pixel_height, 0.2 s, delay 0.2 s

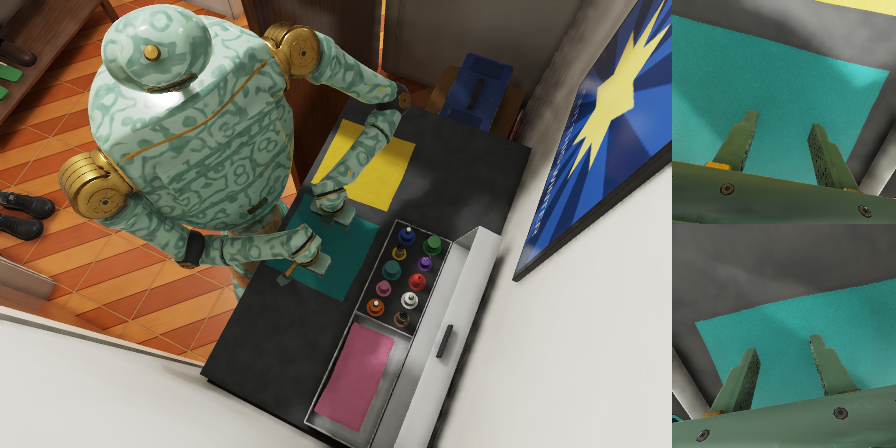R -121 1236 351, 3 100 -1, -89 3 45, 50. L -57 1237 483, 2 100 -1, 90 -3 -44, 50. Base. Camera 1299, -4 93 36, 100 5 0

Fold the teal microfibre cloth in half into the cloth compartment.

R313258029501501503500 L336215028503501504500
